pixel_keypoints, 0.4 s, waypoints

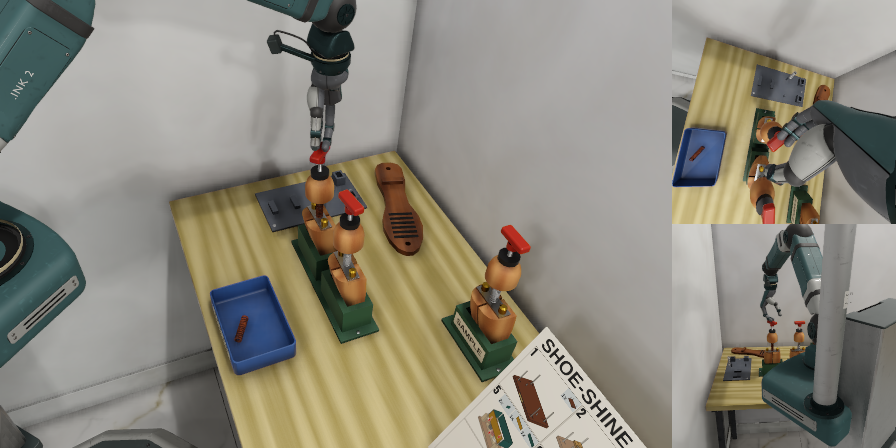R -32 -143 1008, -12 98 14, 12 -12 99, 41, tips 15 17 124, 21 74 125, 4 73 125. Base. Camera 1687, 4 -72 -69

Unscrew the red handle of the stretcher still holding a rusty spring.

R478274494488376489481378499t499500500i500510501m501512501 B500500500
